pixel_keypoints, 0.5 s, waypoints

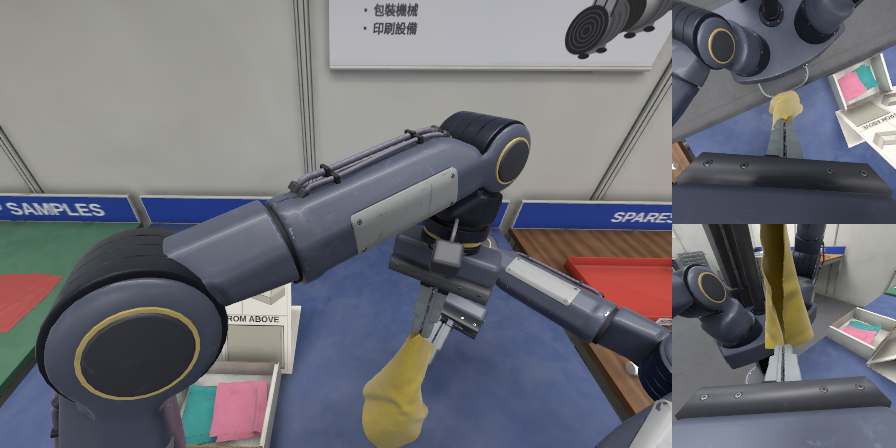R 154 225 536, -58 73 -36, -79 -38 49, 2. L 112 129 402, -12 90 42, -87 -30 40, 1. Base. Camera 1512, 0 -80 -61

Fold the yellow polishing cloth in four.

R626595499600685515591677510 L608525507582642507596647518 B500500500
